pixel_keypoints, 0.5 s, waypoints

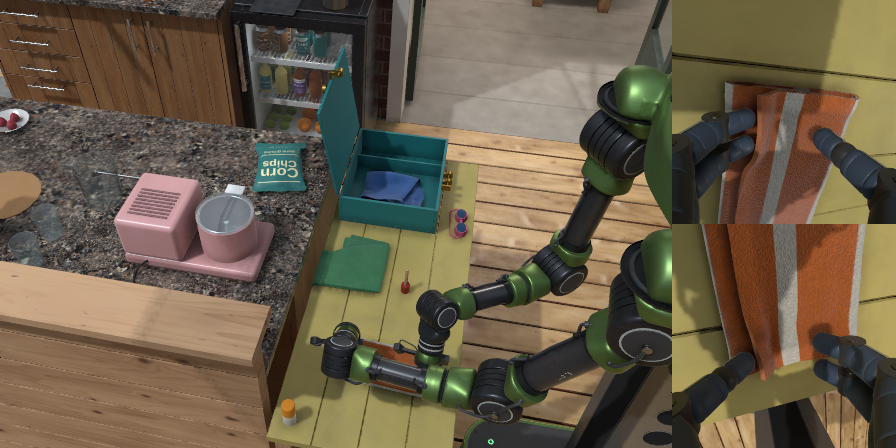R 222 369 1625, 5 53 85, 23 -83 50, 45, tips 0 -31 145, 12 30 147, -12 30 146. L 32 335 1661, 6 48 88, 15 -87 46, 45, tips 0 32 145, 12 -30 147, -12 -31 146. Base. Camera 1472, -1 -70 -72

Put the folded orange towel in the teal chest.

R591687479585746466589712474t500500500i500500500m500500500 L506672472509691469506723465t500500500i500500500m500500500 B500500500
